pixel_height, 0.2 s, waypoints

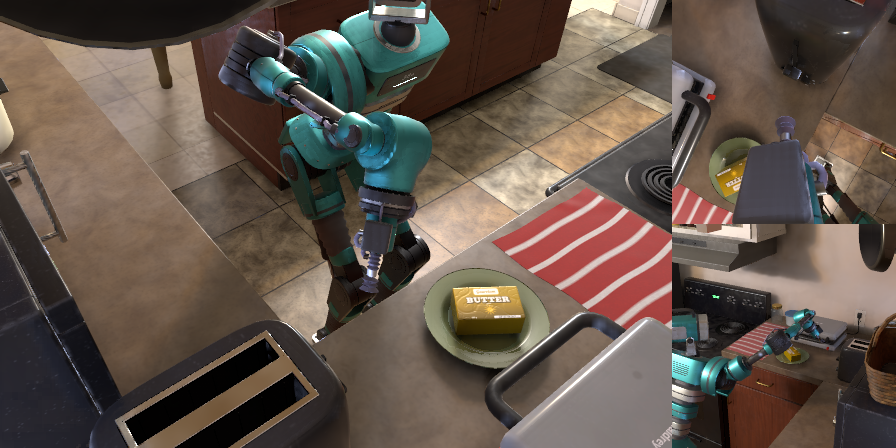R 39 579 479, -18 79 -59, -97 -3 25, 40. Camera 754, 0 70 72, 100 0 0

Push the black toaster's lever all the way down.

R373274189501500500500
